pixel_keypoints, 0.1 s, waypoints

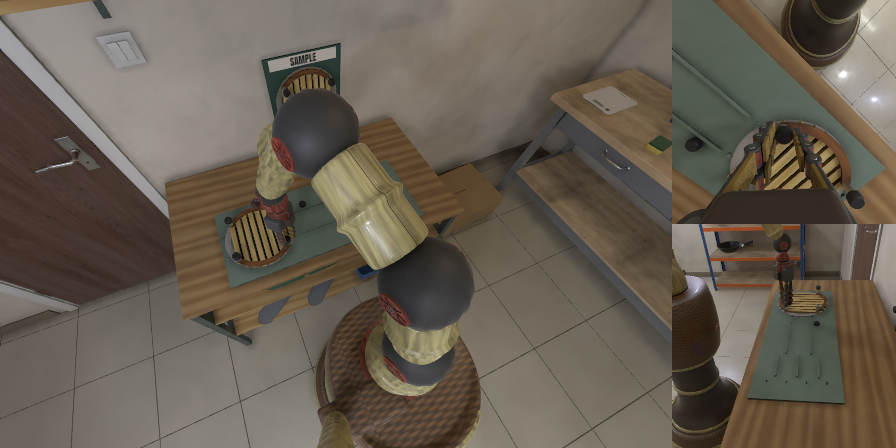R -176 48 975, -1 50 86, -38 80 -47, 27. Camera 938, 0 -51 -86

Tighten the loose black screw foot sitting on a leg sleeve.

R444493500454509503446529498
